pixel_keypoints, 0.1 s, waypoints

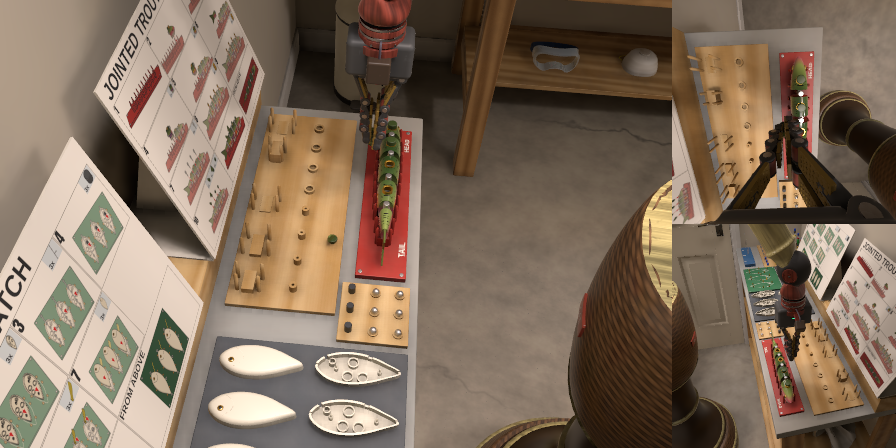R 56 -142 1090, -3 65 76, 100 9 -3, 1. Base. Camera 852, 2 -65 -76

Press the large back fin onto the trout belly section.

R557282489545376490556377490 B500500500
